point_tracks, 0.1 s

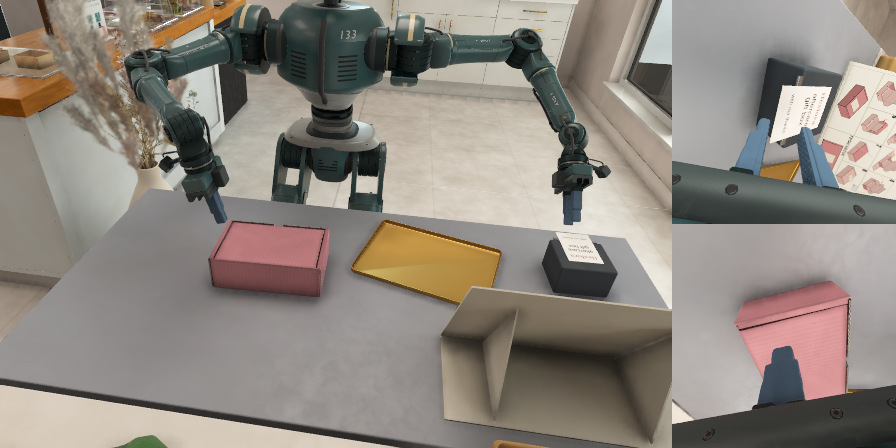R -251 -15 1027, 21 83 52, 12 -55 83, 0. L 573 -13 1148, -11 98 -18, -6 -19 -98, 31. Base. Camera 720, 3 -83 -56
0: (199.7, 166.9, 0.965)
1: (218.1, 218.4, 1.019)
2: (221.0, 213.4, 1.036)
10: (571.9, 170.3, 1.170)
11: (575.7, 215.4, 1.123)
12: (566.6, 219.7, 1.173)
base: (0.000, 0.000, 0.000)

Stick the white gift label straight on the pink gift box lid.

10: (572.5, 173.8, 1.169)
11: (576.3, 219.1, 1.122)
12: (567.2, 223.2, 1.173)
